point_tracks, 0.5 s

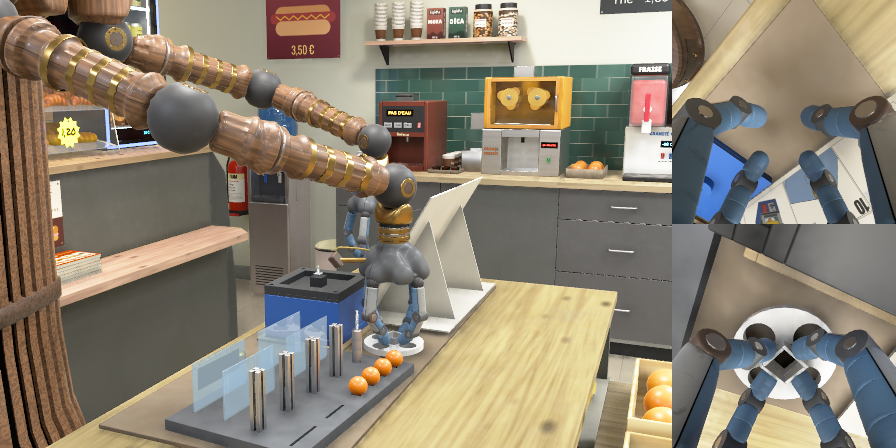R 109 208 1402, 1 98 18, 72 -13 68, 29, tips 0 -24 178, 24 0 177, 0 24 178, -24 0 177. L 95 76 1840, 0 98 18, 41 -16 90, 54, tips 0 36 179, 37 0 179, 0 -37 179, -36 0 179. Base. Camera 493, -1 -98 -18
0: (392.9, 271.0, 1.380)
1: (383.9, 335.4, 1.385)
2: (401.1, 329.5, 1.418)
3: (0.000, -0.024, 0.178)
4: (0.024, 0.000, 0.177)
5: (0.000, 0.024, 0.178)
6: (-0.024, 0.000, 0.177)
10: (373.2, 205.8, 1.819)
11: (378.1, 250.4, 1.873)
12: (367.5, 256.3, 1.807)
13: (0.000, 0.036, 0.179)
14: (0.037, 0.000, 0.179)
15: (0.000, -0.037, 0.179)
16: (-0.036, 0.000, 0.179)
base: (0.000, 0.000, 0.000)

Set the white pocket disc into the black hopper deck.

0: (392.9, 240.1, 1.370)
1: (386.6, 304.2, 1.380)
2: (398.6, 300.6, 1.403)
3: (0.000, -0.008, 0.169)
4: (0.002, 0.000, 0.165)
5: (0.000, 0.000, 0.164)
6: (-0.003, 0.000, 0.165)
10: (373.1, 205.8, 1.819)
11: (378.1, 250.4, 1.874)
12: (367.4, 256.3, 1.807)
13: (0.000, 0.037, 0.179)
14: (0.037, 0.000, 0.178)
15: (0.000, -0.036, 0.178)
16: (-0.036, 0.000, 0.178)
